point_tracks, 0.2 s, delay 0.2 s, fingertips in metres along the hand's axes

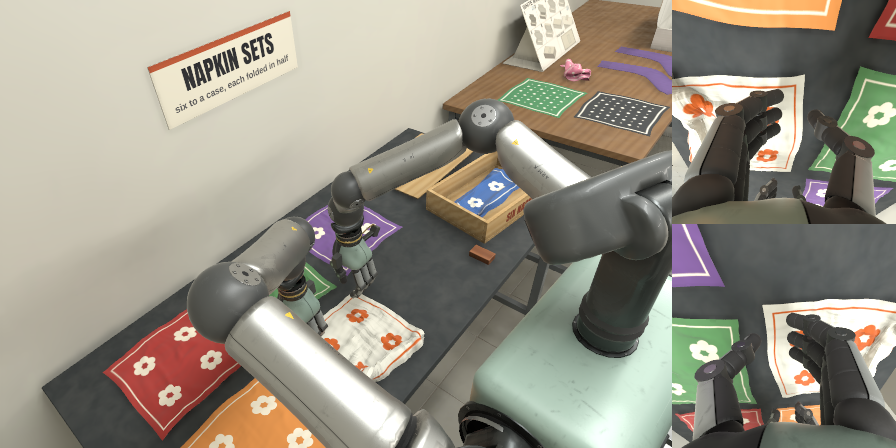R 46 147 1172, 11 77 63, 76 35 -56, 30, tips 0 -37 145, 23 12 147, 0 11 147, -23 12 147. L -70 249 1067, 11 77 63, -76 -34 55, 30, tips 0 38 145, 23 -10 147, 0 -10 147, -23 -10 147. Base. Camera 934, -9 -76 -64
0: (349.4, 246.7, 1.097)
1: (345.8, 278.9, 1.186)
2: (361.8, 287.5, 1.158)
3 thumb: (0.000, -0.037, 0.145)
4 index: (0.023, 0.012, 0.147)
5 middle: (0.000, 0.011, 0.147)
6 ring: (-0.023, 0.012, 0.147)
10: (294.6, 298.8, 0.991)
11: (295.6, 329.8, 1.081)
12: (311.8, 340.2, 1.053)
13 thumb: (0.000, 0.038, 0.145)
14 index: (0.023, -0.010, 0.147)
15 middle: (0.000, -0.010, 0.147)
16 ring: (-0.023, -0.010, 0.147)
base: (0.000, 0.000, 0.000)

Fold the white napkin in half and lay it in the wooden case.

0: (349.7, 248.5, 1.099)
1: (346.3, 280.6, 1.188)
2: (361.9, 289.0, 1.160)
4 index: (0.023, 0.010, 0.146)
5 middle: (0.000, 0.010, 0.146)
6 ring: (-0.023, 0.010, 0.146)
10: (295.1, 300.6, 0.994)
11: (295.9, 331.4, 1.083)
12: (312.4, 341.8, 1.055)
16 ring: (-0.023, -0.009, 0.147)
